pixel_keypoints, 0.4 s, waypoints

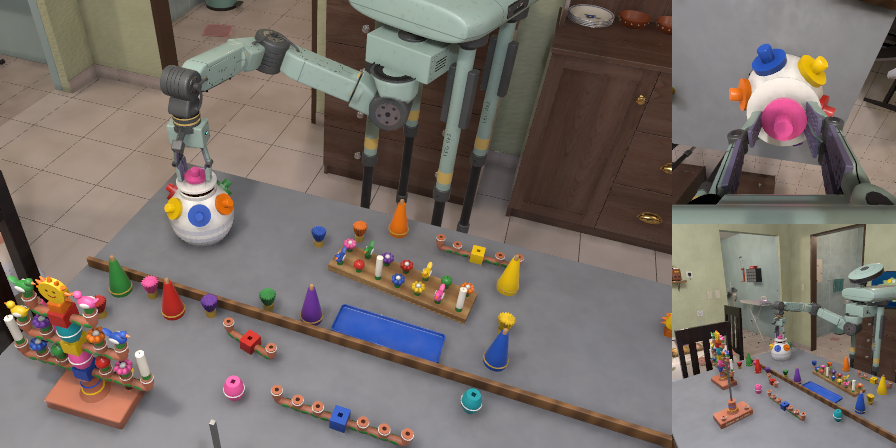R -348 -127 1475, -3 75 66, -99 -12 9, 53. Base. Camera 1085, 3 -75 -66

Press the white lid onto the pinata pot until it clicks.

R354366504373429504347425503 B500500500
